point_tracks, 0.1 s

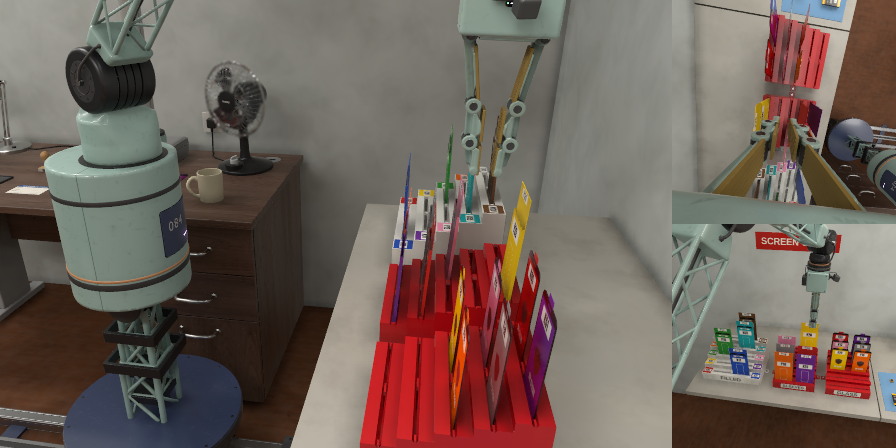R 210 -94 771, -3 90 43, -99 -9 14, 18. Base. Camera 535, 0 -91 -40
0: (498.7, 67.8, 0.720)
1: (499.5, 156.9, 0.768)
2: (471.7, 154.8, 0.773)
base: (0.000, 0.000, 0.000)

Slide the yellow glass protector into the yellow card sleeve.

0: (495.0, 82.2, 0.678)
1: (495.7, 176.1, 0.725)
2: (466.3, 173.6, 0.730)
